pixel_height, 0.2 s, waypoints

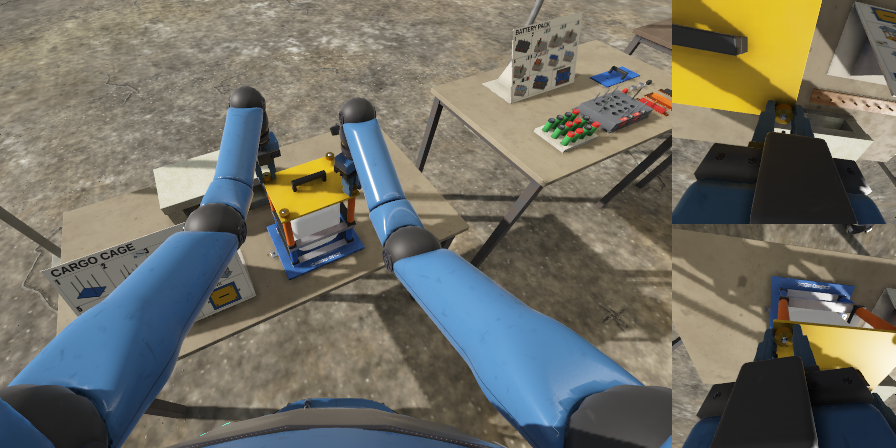R 45 616 567, 0 100 0, -74 0 -68, 26. L -197 617 612, 0 100 0, -91 0 -41, 26. Base. Head 0 54. Camera 910, 0 81 58, 100 0 0

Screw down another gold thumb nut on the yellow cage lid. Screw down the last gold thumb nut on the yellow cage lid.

R351186294500521500510 L265175292501521500515 B500500500
